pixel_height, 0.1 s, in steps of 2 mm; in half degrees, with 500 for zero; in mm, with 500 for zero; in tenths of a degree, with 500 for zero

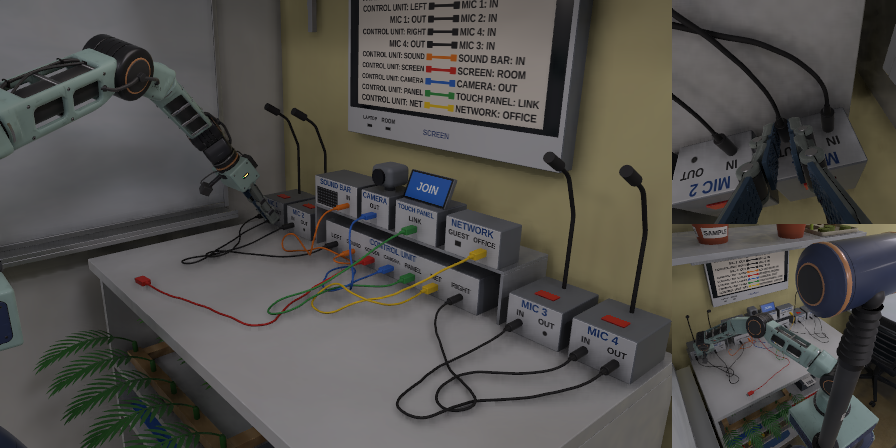R -171 449 1429, 46 81 36, -62 1 78, 13. Base. Camera 1309, 0 32 95, 100 0 0

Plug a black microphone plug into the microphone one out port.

R268214430500500500524 B500500500
